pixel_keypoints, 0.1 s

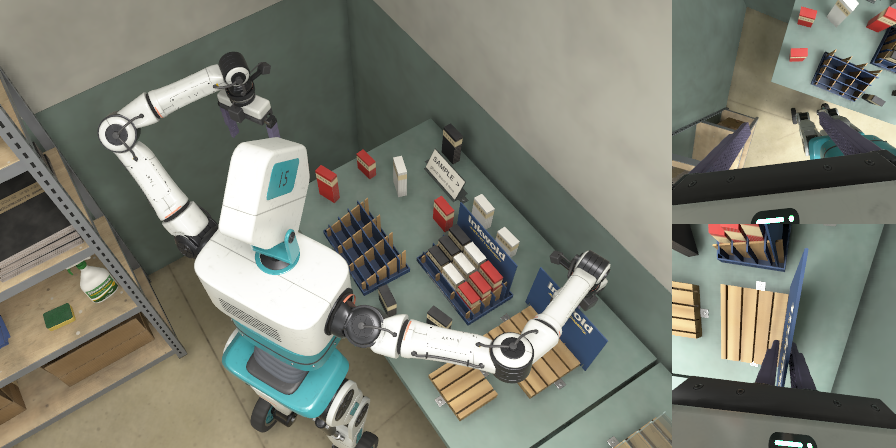R 592 238 1673, 6 55 84, 86 -46 24, 18. L -212 -218 1702, 8 53 84, 85 41 -34, 128. Base. Camera 1716, -8 -53 -84

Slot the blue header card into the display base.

R738604500724638501729633499 L410329500 B500500500
